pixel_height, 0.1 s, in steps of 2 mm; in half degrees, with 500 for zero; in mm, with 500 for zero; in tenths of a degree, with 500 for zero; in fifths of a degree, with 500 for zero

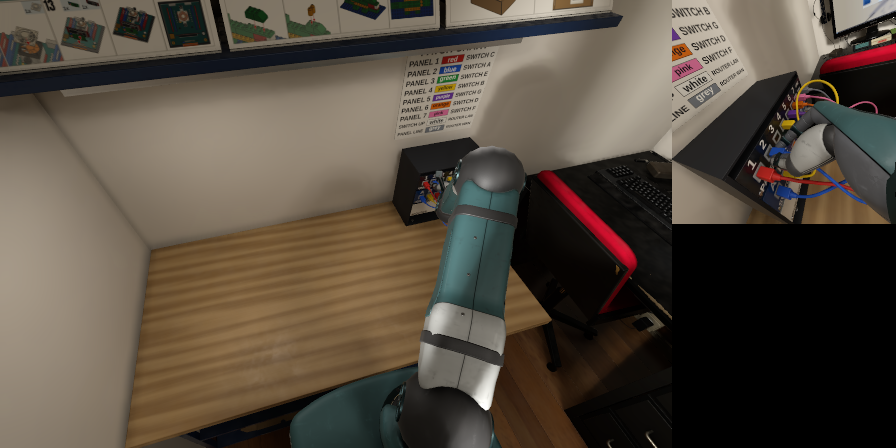R 336 701 794, -35 48 81, 93 11 34, 1, tips 13 35 124, 16 57 126, 6 45 63. Base. Head -15 49. Camera 1725, 0 75 66, 100 0 0

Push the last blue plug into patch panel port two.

R433181512500498500499t507533484i507464480m500500500 B500500500
